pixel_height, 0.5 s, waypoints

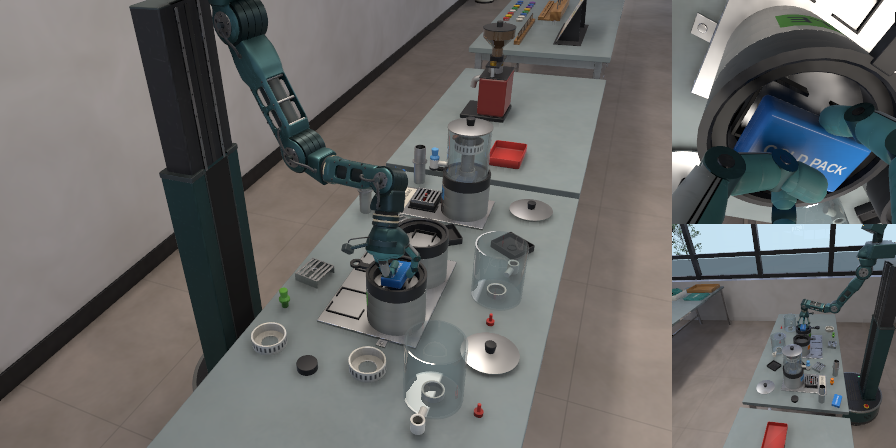R 95 858 1109, 16 98 15, 39 -20 90, 43, tips 0 19 124, 31 18 153, -31 18 153. Base. Camera 1008, -3 54 84, 100 5 0

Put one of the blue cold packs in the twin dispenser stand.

R393278142495500496485t500500500i480488492m520488493 B500500500
